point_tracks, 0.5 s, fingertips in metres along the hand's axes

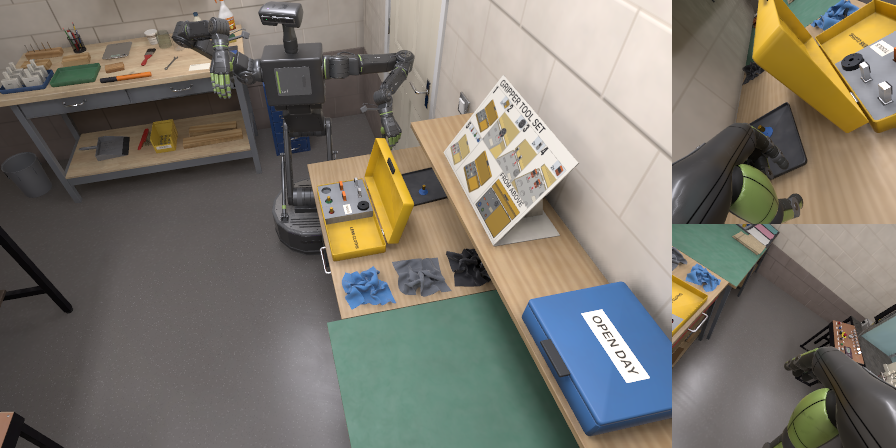R -423 -545 1763, 6 68 73, 0 73 -68, 96, tips 15 -12 123, 21 106 124, 4 106 125, -13 107 122, -28 104 102. L 237 -358 2040, 0 70 71, -40 -65 65, 19, tips 15 -23 124, 16 -71 125, 6 -43 74, -10 -40 66, -21 -39 60. Base. Camera 1397, -6 -68 -73
0: (221.7, 57.8, 1.676)
1: (231.4, 79.1, 1.803)
2: (226.6, 94.2, 1.724)
3 thumb: (0.015, -0.012, 0.123)
4 index: (0.021, 0.106, 0.124)
5 middle: (0.004, 0.106, 0.125)
6 ring: (-0.013, 0.107, 0.122)
7 little: (-0.028, 0.104, 0.102)
10: (388.4, 123.0, 1.955)
11: (384.3, 143.2, 2.052)
12: (388.3, 147.8, 2.027)
13 thumb: (0.015, -0.023, 0.124)
14 index: (0.016, -0.071, 0.125)
15 middle: (0.006, -0.043, 0.074)
16 ring: (-0.010, -0.040, 0.066)
17 little: (-0.021, -0.039, 0.060)
base: (0.000, 0.000, 0.000)

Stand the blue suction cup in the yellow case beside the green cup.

0: (221.7, 57.8, 1.675)
1: (231.4, 79.0, 1.803)
2: (226.6, 94.2, 1.724)
10: (407.7, 128.1, 1.937)
11: (401.5, 148.7, 2.033)
12: (406.5, 153.1, 2.009)
14 index: (0.015, -0.071, 0.125)
16 ring: (-0.010, -0.040, 0.065)
17 little: (-0.021, -0.039, 0.059)
